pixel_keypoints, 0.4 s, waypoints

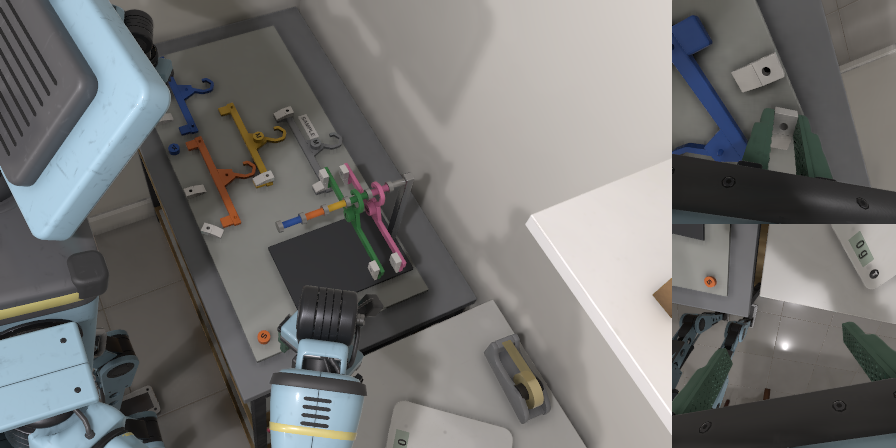R -29 219 1024, -9 51 86, 77 58 -27, 110. L -430 -295 1596, -7 50 86, -98 -19 4, 21. Base. Camera 2072, 8 -51 -86

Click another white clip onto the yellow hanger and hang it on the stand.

R485673500 L324240481327298480337296483 B500500500
